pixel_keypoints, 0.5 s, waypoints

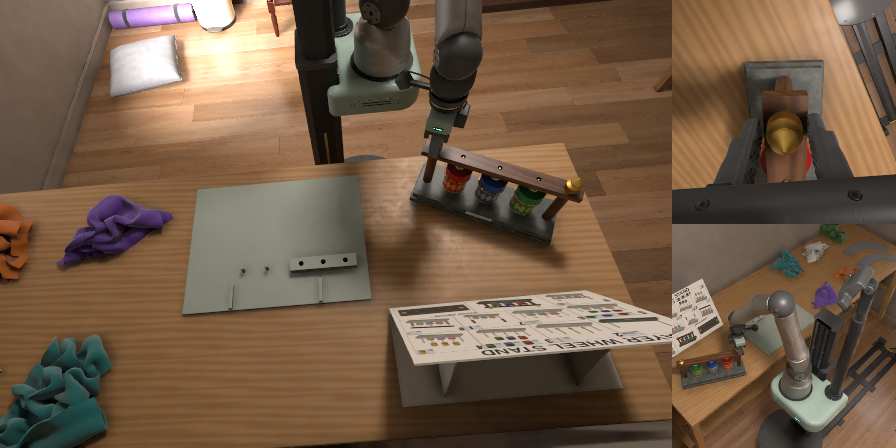R 215 -172 831, 7 47 88, 35 -84 42, 36. Base. Camera 833, -6 -47 -88

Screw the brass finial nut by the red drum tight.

R608317501608391502589368500 B500500500
